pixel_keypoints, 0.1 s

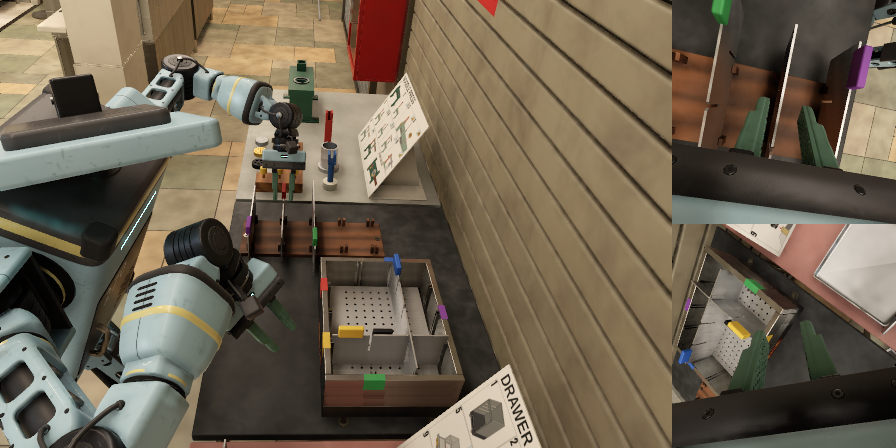R -90 176 824, 47 69 55, -60 71 -37, 33. L -140 -74 1364, -5 98 19, -100 -4 -9, 30. Base. Camera 938, 7 -79 -61

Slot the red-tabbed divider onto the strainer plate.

R400593500 L448405519438471519456473519 B500500500
